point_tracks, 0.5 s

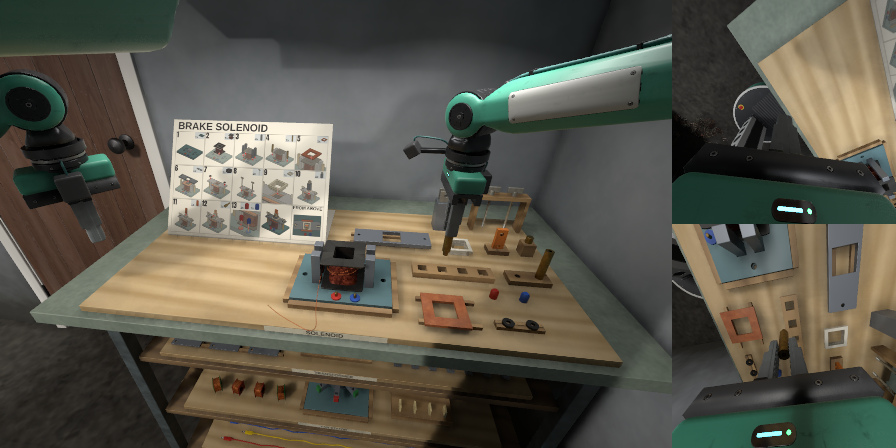R 221 6 587, 0 86 51, 13 -50 86, 15. L -400 16 510, 0 86 51, 75 -34 56, 0. Base. Camera 448, 0 -86 -50
0: (463.1, 166.2, 0.527)
1: (451.6, 230.7, 0.572)
2: (448.1, 221.4, 0.602)
10: (62.0, 163.3, 0.449)
11: (102.1, 230.2, 0.515)
12: (87.8, 234.5, 0.504)
base: (0.000, 0.000, 0.000)

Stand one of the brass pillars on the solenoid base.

0: (396.6, 151.2, 0.514)
1: (390.0, 216.5, 0.566)
2: (389.8, 211.4, 0.583)
10: (61.7, 163.4, 0.448)
11: (101.9, 230.3, 0.515)
12: (87.6, 234.6, 0.504)
